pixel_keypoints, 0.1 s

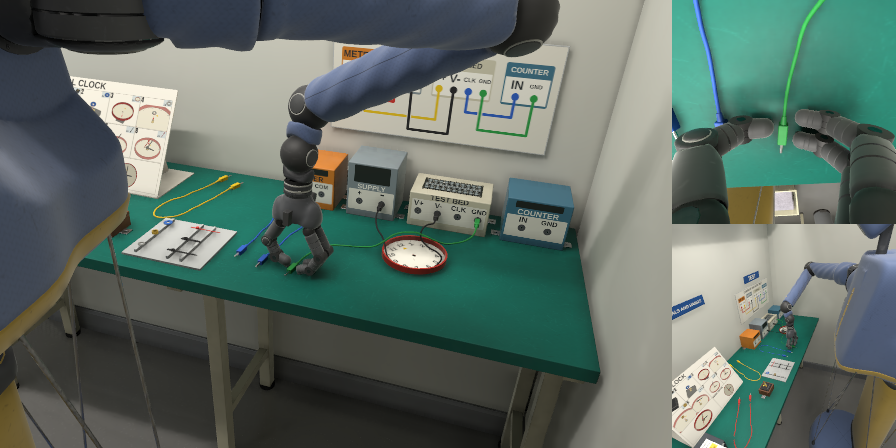R -91 96 1201, -6 90 43, 90 23 -36, 23, tips 0 -24 159, 15 22 160, -15 22 160. Base. Camera 660, 4 -88 -47

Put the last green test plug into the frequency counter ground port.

R460490500451560499466566501t500504500i500496500m500496500 B500500500
